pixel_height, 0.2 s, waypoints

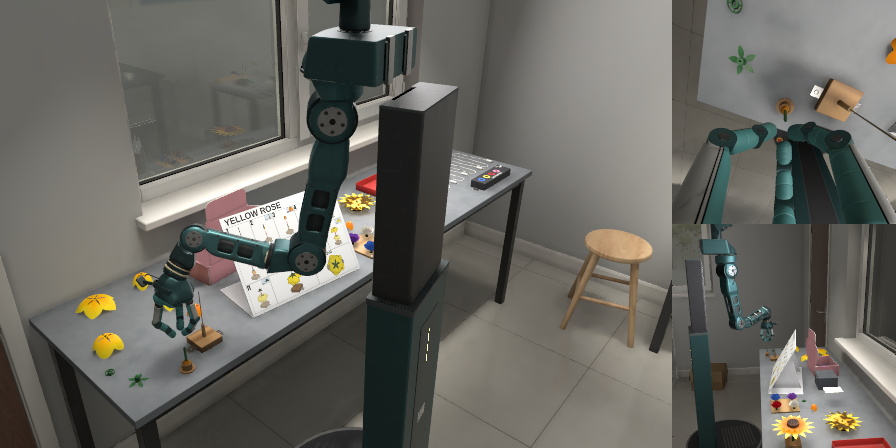R -382 869 1117, 0 100 0, 77 0 64, 14, tips 0 -19 151, 12 7 150, -12 7 150. Base. Camera 996, 0 46 89, 100 0 0

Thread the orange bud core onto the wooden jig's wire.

R179328126500500500508t500499501i505503502m495503502
